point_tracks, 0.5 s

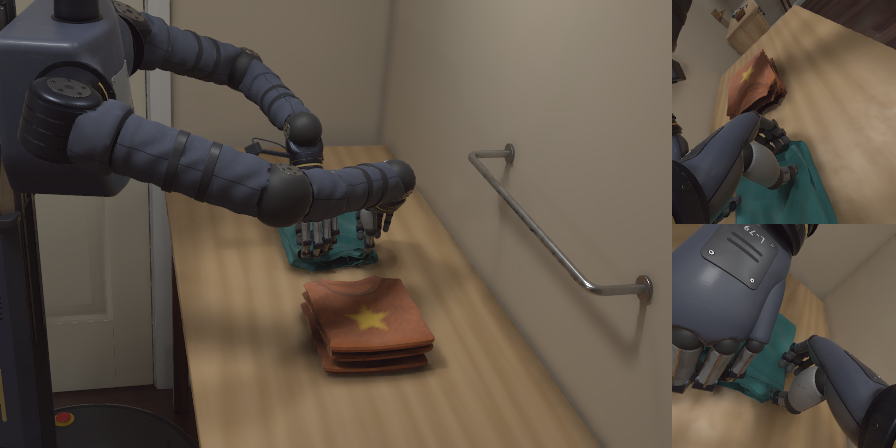R 59 33 1744, -9 85 52, -12 -53 84, 33, tips 15 23 124, 22 71 125, 4 71 126, -12 72 121, -28 74 109. L -61 42 1707, -8 86 50, -31 -50 81, 33, tips 15 -23 124, 21 -71 125, 4 -71 125, -12 -72 122, -28 -74 110. Camera 864, 7 -89 -46
0: (371.5, 186.6, 1.681)
1: (367.0, 247.4, 1.721)
2: (362.9, 232.6, 1.766)
3: (0.015, 0.023, 0.124)
4: (0.022, 0.071, 0.125)
5: (0.004, 0.071, 0.126)
6: (-0.012, 0.072, 0.121)
7: (-0.028, 0.074, 0.109)
10: (307.3, 189.6, 1.647)
11: (299.3, 237.7, 1.729)
12: (307.0, 252.0, 1.686)
13: (0.015, -0.023, 0.124)
14: (0.021, -0.071, 0.125)
15: (0.004, -0.071, 0.125)
16: (-0.012, -0.072, 0.122)
17: (-0.028, -0.074, 0.110)

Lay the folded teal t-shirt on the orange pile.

0: (370.4, 190.6, 1.686)
1: (366.0, 251.2, 1.727)
2: (361.8, 236.2, 1.772)
10: (307.1, 194.4, 1.652)
11: (299.1, 242.1, 1.733)
12: (306.8, 256.5, 1.690)
14: (0.021, -0.071, 0.126)
17: (-0.028, -0.074, 0.109)
